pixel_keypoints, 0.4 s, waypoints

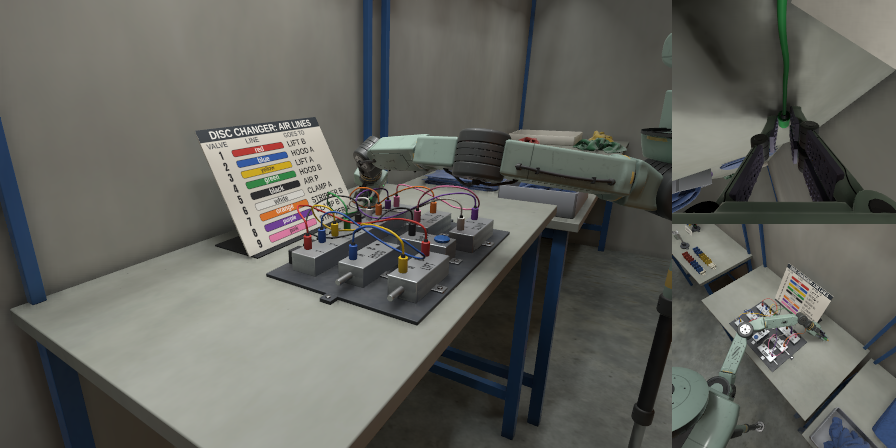R 110 -85 1346, 8 40 91, -86 -43 26, 15. Base. Camera 362, -2 -95 -31

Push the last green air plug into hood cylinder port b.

R533363457536400462530396460 B500500500
